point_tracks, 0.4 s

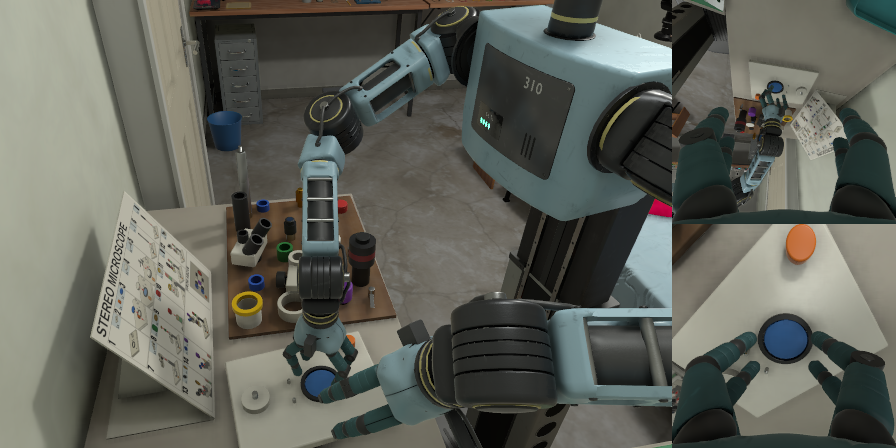R -28 261 908, -2 81 59, 93 23 -29, 56, tips 19 -36 131, 19 36 131, -19 36 131, -19 -36 131. L 58 178 546, -26 39 88, -89 26 -38, 112, tips 19 66 131, 19 -66 131, -19 -66 131, -19 66 131. Base. Camera 811, 1 -81 -59
0: (319.5, 321.3, 0.838)
1: (300.3, 360.9, 0.919)
2: (339.0, 374.0, 0.897)
3: (0.019, -0.036, 0.131)
4: (0.019, 0.036, 0.131)
5: (-0.019, 0.036, 0.131)
6: (-0.019, -0.036, 0.131)
10: (436.9, 373.3, 0.440)
11: (334.6, 411.9, 0.521)
12: (437.6, 364.7, 0.571)
13: (0.019, 0.066, 0.131)
14: (0.019, -0.066, 0.131)
15: (-0.019, -0.066, 0.131)
16: (-0.019, 0.066, 0.131)
base: (0.000, 0.000, 0.000)

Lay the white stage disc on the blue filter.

0: (312.6, 293.1, 0.872)
1: (293.8, 332.5, 0.956)
2: (332.7, 346.8, 0.930)
3: (0.019, -0.039, 0.131)
4: (0.019, 0.039, 0.131)
5: (-0.019, 0.039, 0.131)
6: (-0.019, -0.039, 0.131)
10: (437.0, 373.4, 0.440)
11: (334.6, 412.0, 0.521)
12: (437.6, 364.8, 0.571)
